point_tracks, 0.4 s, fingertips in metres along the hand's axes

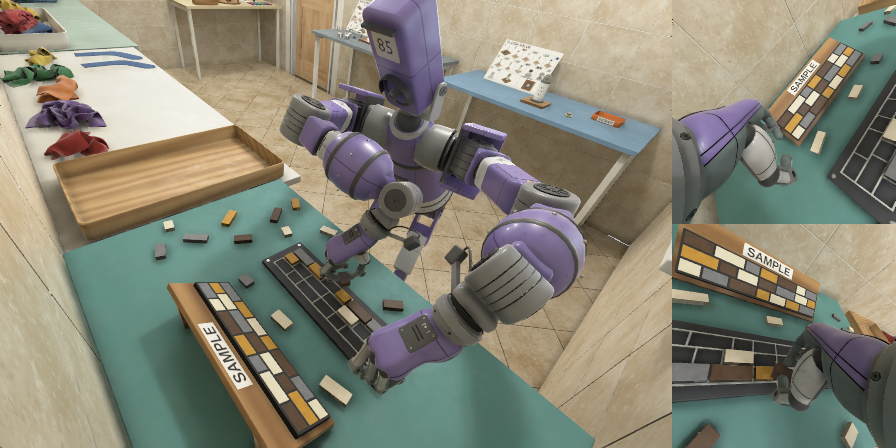R 16 121 716, -3 75 66, -98 11 -17, 9, tips 18 30 107, 18 63 108, 7 44 63, -10 43 56. L 71 217 481, -10 76 64, 96 -10 28, 16, tips 17 -25 107, 17 -68 108, 6 -44 74, -10 -41 66. Base. Camera 605, 10 -76 -64
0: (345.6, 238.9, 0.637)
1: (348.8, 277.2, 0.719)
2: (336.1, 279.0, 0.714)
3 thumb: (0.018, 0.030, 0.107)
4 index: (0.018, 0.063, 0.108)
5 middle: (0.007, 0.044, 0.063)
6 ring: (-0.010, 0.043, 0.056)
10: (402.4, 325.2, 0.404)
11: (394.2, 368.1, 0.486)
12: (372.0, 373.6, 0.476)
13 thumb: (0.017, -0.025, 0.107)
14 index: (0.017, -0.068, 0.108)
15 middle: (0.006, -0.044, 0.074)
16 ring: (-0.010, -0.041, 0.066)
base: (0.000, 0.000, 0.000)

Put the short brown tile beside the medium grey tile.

0: (359.2, 263.9, 0.591)
1: (359.0, 299.7, 0.676)
2: (350.7, 303.6, 0.669)
3 thumb: (0.018, 0.035, 0.104)
4 index: (0.019, 0.057, 0.105)
5 middle: (0.007, 0.045, 0.063)
10: (402.5, 325.2, 0.404)
11: (394.2, 368.1, 0.486)
12: (372.0, 373.6, 0.476)
